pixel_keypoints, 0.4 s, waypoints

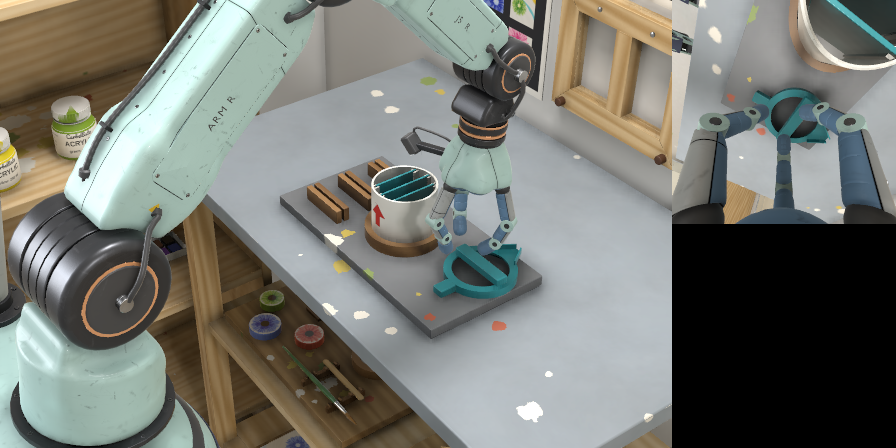R 168 18 1426, -8 84 54, 83 -25 51, 40, tips 0 -28 147, 24 14 146, -24 14 147. Base. Camera 1762, -2 -81 -59

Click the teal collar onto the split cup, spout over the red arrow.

R662395502631523502665505502t500500500i499500500m500500500 B500500500
